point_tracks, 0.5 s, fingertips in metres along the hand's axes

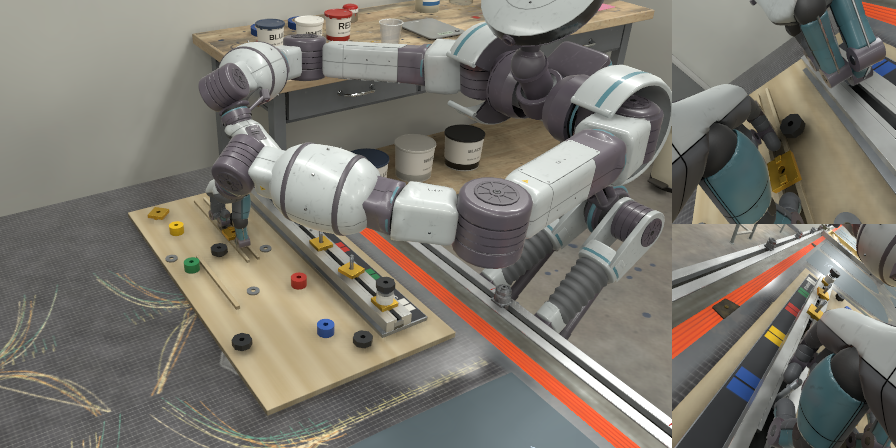R -146 -60 1570, 2 89 46, 60 36 -72, 10, tips 24 37 133, 26 79 135, 9 55 92. L -215 21 1485, -3 84 54, 52 48 -71, 35, tips 23 -19 139, 24 -95 139, 9 -54 91. Base. Camera 806, 1 -86 -52
0: (263.9, 143.8, 1.514)
1: (264.2, 193.3, 1.580)
2: (271.5, 197.8, 1.559)
3 thumb: (0.024, 0.037, 0.133)
4 index: (0.026, 0.079, 0.135)
5 middle: (0.009, 0.055, 0.092)
10: (227.5, 182.3, 1.420)
11: (236.0, 239.8, 1.465)
12: (224.9, 226.8, 1.505)
13 thumb: (0.023, -0.019, 0.139)
14 index: (0.024, -0.095, 0.139)
15 middle: (0.009, -0.054, 0.091)
base: (0.000, 0.000, 0.000)

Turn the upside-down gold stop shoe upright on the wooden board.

0: (263.6, 144.2, 1.514)
1: (264.0, 193.7, 1.580)
2: (271.2, 198.2, 1.559)
3 thumb: (0.024, 0.036, 0.133)
10: (226.3, 174.6, 1.409)
11: (234.7, 232.6, 1.455)
12: (223.8, 219.8, 1.493)
13 thumb: (0.023, -0.021, 0.137)
15 middle: (0.009, -0.054, 0.092)
